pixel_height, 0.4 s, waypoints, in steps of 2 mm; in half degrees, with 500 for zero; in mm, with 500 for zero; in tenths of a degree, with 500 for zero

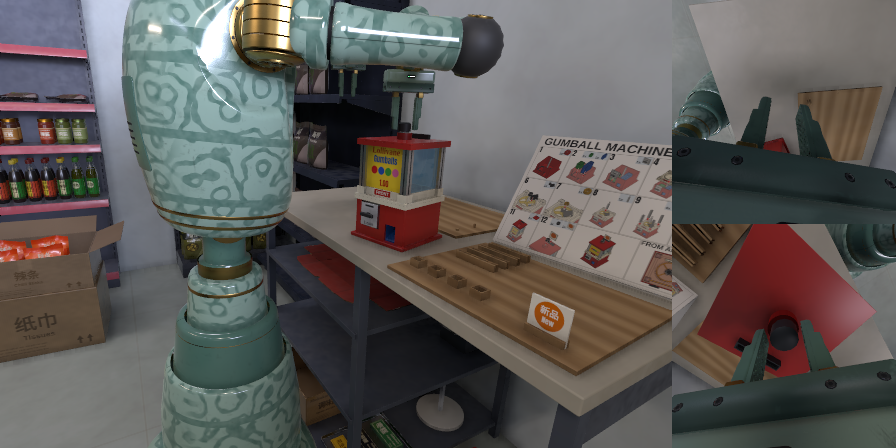R 166 38 956, -1 100 0, -100 -1 -6, 38. L 37 -44 1394, 0 100 0, 98 0 18, 30. Base. Camera 1143, 1 29 96, 100 -3 0

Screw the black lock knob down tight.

R404123553499601500488 L346092593500500500500
